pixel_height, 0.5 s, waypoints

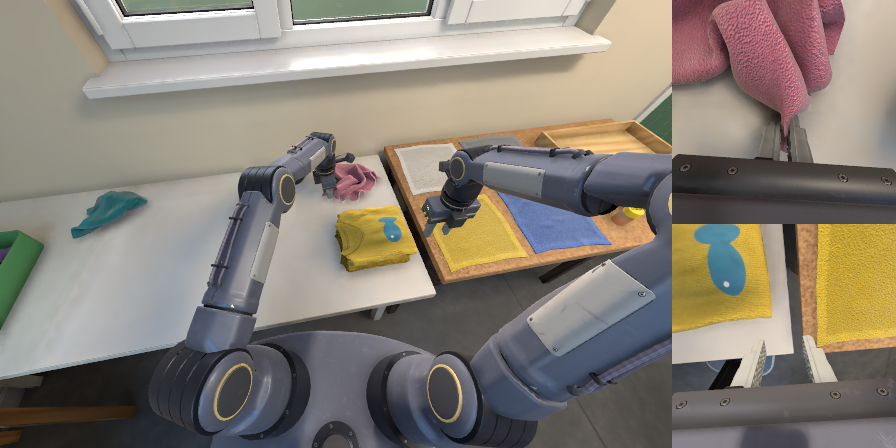R 262 558 367, 0 100 0, 99 0 17, 39. L -24 715 635, 9 100 2, 19 0 -98, 7. Base. Head 3 55. Camera 728, 0 82 57, 100 0 0

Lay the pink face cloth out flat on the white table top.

L327188042500500500501 B500500500
